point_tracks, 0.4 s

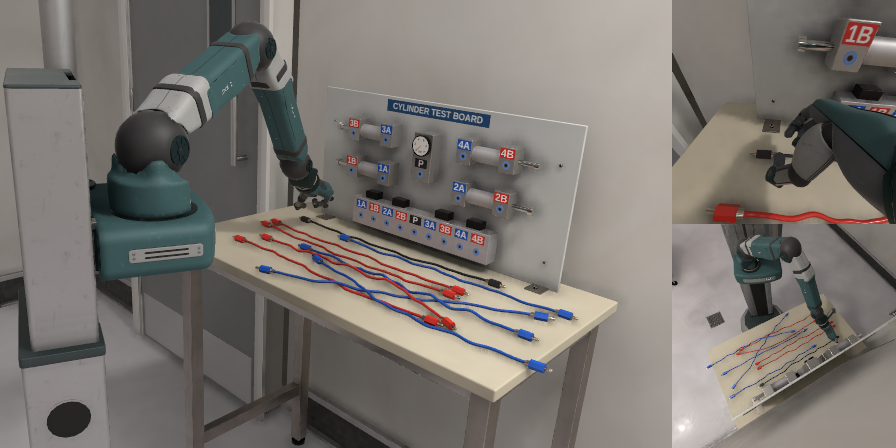R -72 -44 1735, -33 60 73, 87 -10 48, 17, tips 17 24 106, 17 70 108, 6 44 74. Base. Camera 1396, 5 -95 -31
0: (322.8, 178.7, 1.648)
1: (303.0, 207.8, 1.726)
2: (315.1, 206.5, 1.744)
3: (0.017, 0.024, 0.106)
4: (0.017, 0.070, 0.108)
5: (0.006, 0.044, 0.074)
base: (0.000, 0.000, 0.000)

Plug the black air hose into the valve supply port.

0: (324.8, 189.8, 1.671)
1: (306.0, 217.9, 1.750)
2: (316.1, 216.7, 1.766)
3: (0.017, 0.027, 0.106)
4: (0.018, 0.064, 0.108)
